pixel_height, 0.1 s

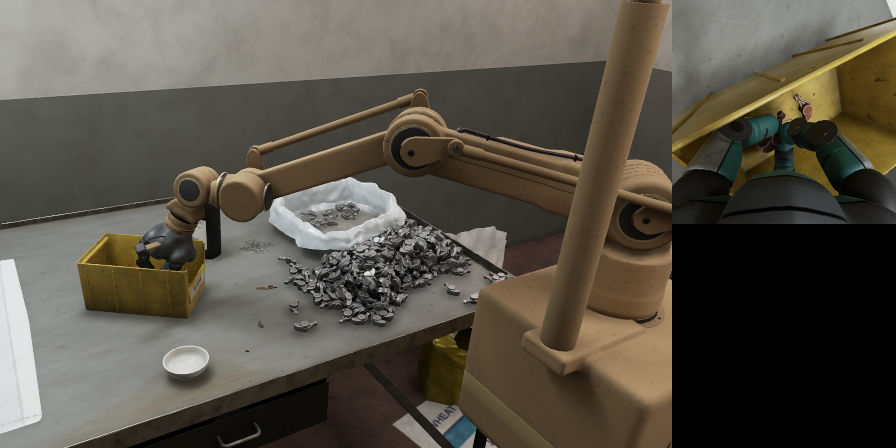R -335 621 1033, -42 90 -4, -54 -21 81, 9, tips 0 -18 117, 6 3 111, -17 10 119. Camera 680, 2 42 91, 100 -5 0

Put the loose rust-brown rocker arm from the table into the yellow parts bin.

R156282043500500500491t499508494i499500500m513495491
